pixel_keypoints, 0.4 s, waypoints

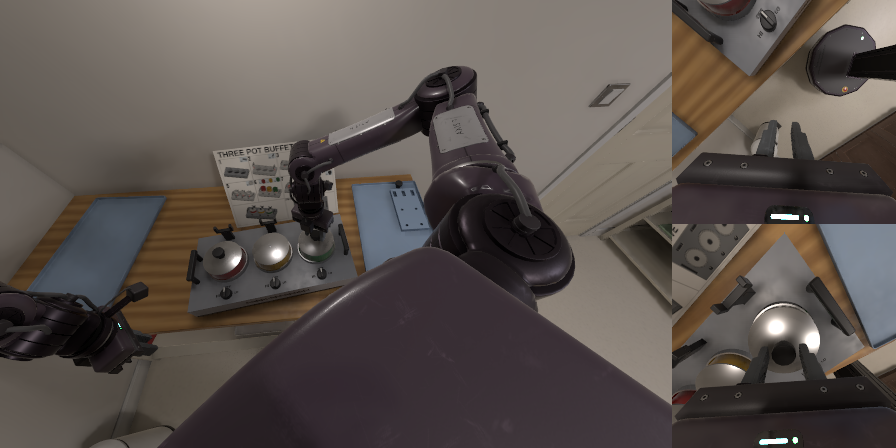R -66 33 716, 0 57 82, 91 34 -23, 43. L -408 260 483, 0 57 82, 75 54 -37, 20. Base. Head -45 55. Camera 763, 0 -57 -82

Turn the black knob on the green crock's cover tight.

R475479501476512494481516508 L263665499315689500307668500 B500500500 E501500
